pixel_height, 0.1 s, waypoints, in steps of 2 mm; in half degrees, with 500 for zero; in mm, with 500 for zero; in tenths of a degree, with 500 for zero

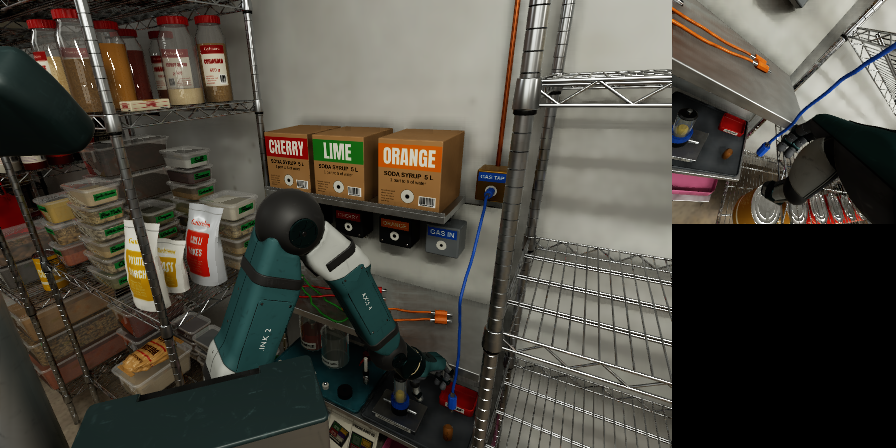R 192 692 660, 11 99 6, 86 -12 50, 47, tips 15 16 124, 24 78 126, 6 78 125. Base. Camera 1513, -2 37 93, 100 4 0

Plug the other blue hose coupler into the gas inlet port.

R430390409497495497505t500496500i500505500m500504500 B500500500
